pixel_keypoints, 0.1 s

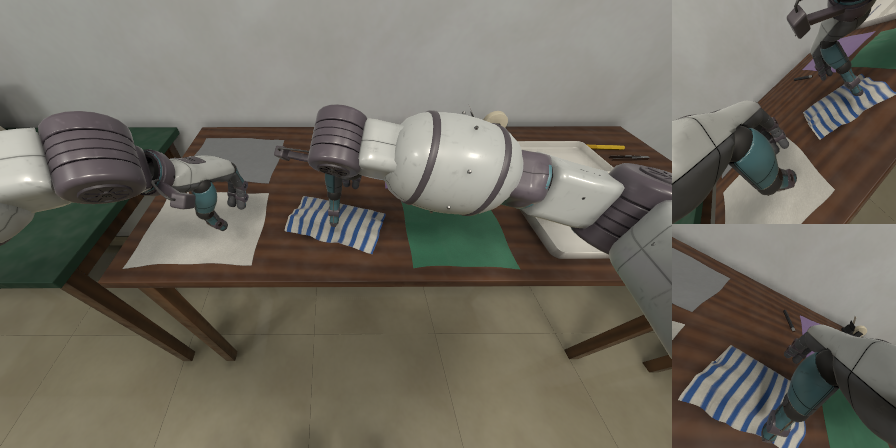R 16 -61 627, -1 66 75, 30 -71 63, 118, tips 21 -11 153, 30 127 154, 6 127 155. L -224 -26 541, 0 59 80, -31 77 -56, 40, tips 21 -28 153, 30 -88 155, 6 -88 155. Base. Head 0 49. Camera 1323, 0 -66 -75

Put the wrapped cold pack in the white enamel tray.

R506406522t500501500i500501500m500500500 L370415500t500499500i500500500m499500500 B500500500 E500500
